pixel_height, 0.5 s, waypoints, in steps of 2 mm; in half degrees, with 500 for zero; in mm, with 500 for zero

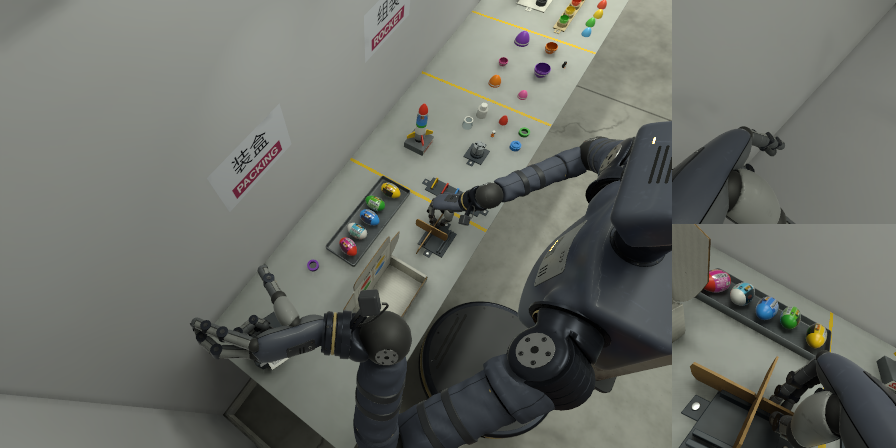R 222 1183 598, -13 98 -17, -80 0 60, 3, tips 15 37 124, 24 54 126, 6 55 126, -10 40 66, -21 39 60. L -195 545 166, -76 2 65, 64 22 74, 96, tips 15 12 123, 23 -106 124, 6 -106 125, -10 -40 66, -22 -39 60. Camera 2030, -8 89 46, 100 9 0

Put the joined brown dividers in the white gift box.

R437218436500500500497t501508498i499497498m500497498r500501499l500500500 L233298743t500500500i499500500m500500500r500500500l500500500
